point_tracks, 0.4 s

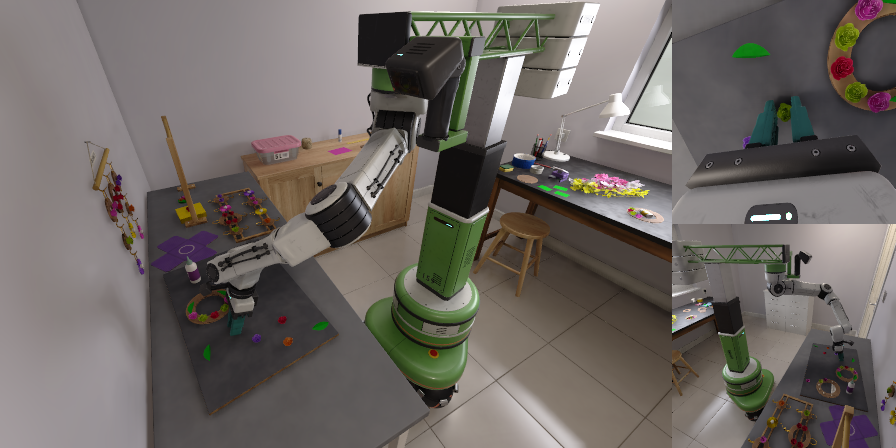R -285 288 842, -27 88 39, -49 -47 73, 22. Base. Camera 727, -2 -84 -55
0: (239.8, 291.6, 0.795)
1: (235.3, 331.0, 0.826)
2: (231.6, 320.3, 0.857)
base: (0.000, 0.000, 0.000)

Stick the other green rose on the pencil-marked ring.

0: (238.8, 286.8, 0.791)
1: (234.2, 326.4, 0.823)
2: (230.7, 316.1, 0.852)
